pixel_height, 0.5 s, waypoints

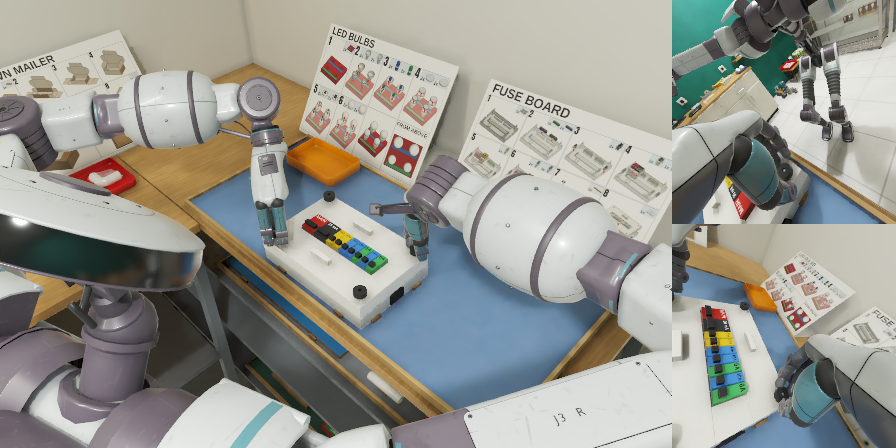R 114 730 780, -1 100 1, 7 -1 100, 11, tips 14 42 152, 34 74 154, 9 72 153. L -169 730 851, 0 100 1, -23 -1 97, 37, tips 22 -29 153, 34 -87 154, 9 -87 154. Camera 824, -4 65 76, 100 6 0

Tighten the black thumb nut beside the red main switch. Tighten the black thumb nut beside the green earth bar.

R417245094499517500489t515530489i497487495m499488495 L273227094500501500499t500500500i500499500m500500500
